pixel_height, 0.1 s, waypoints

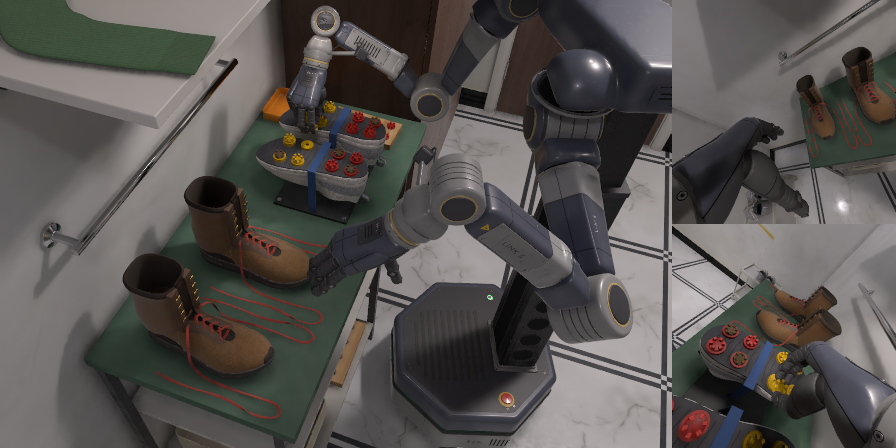R -45 938 1123, 1 100 1, -39 1 -92, 16, tips 15 30 124, 24 60 125, 6 62 125, -10 43 56, -22 42 51. L 40 733 529, 0 100 0, 100 0 -3, 96, tips 15 12 123, 21 -106 124, 4 -106 125, -13 -107 122, -28 -104 102. Base. Camera 1144, 1 76 65, 100 -1 0

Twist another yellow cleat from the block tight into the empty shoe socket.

R306132192500495501486t501517495i499493498m500491496r500500500l501499501 L357275411500500500500 B500501500
